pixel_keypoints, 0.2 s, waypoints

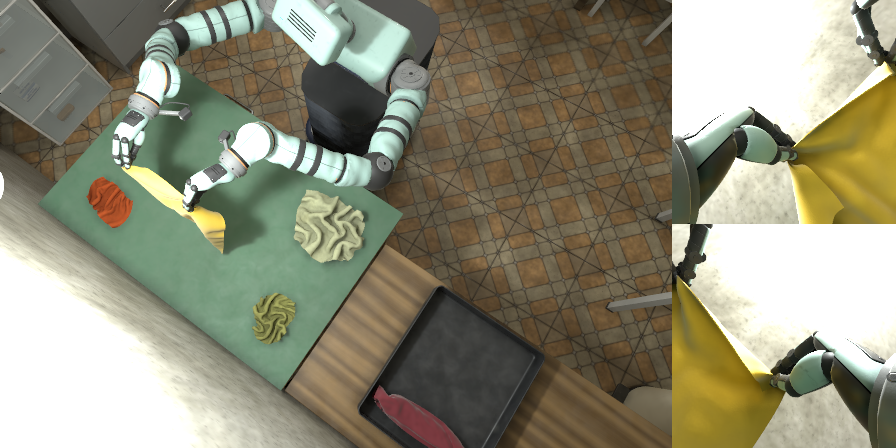R -460 -132 969, -31 84 45, -28 37 -89, 0, tips 12 30 104, 18 40 105, 6 41 104. L -312 -40 944, -53 69 49, 46 -25 85, 0, tips 12 -34 106, 19 -43 106, 4 -40 104. Base. Camera 1245, -1 -25 -97

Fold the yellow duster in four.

R293344506291418507284422508t506533482i497478487m498490494 L371420507353480507346484508t505463478i496525486m500510494 B500500500
